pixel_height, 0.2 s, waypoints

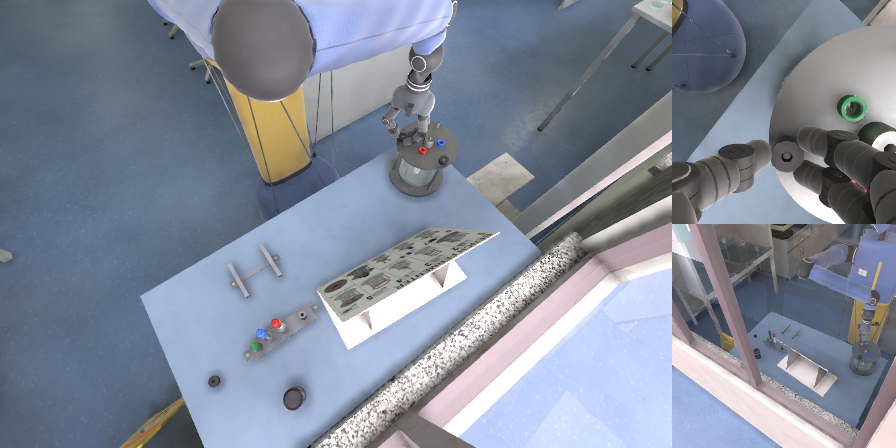R 206 729 644, 0 100 1, 95 0 -33, 18, tips 0 -21 177, 15 20 178, -15 19 178. Base. Camera 922, 0 90 43, 100 0 0

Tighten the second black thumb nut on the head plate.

R402133194499471499508t500495500i500505500m500506500 B500500500
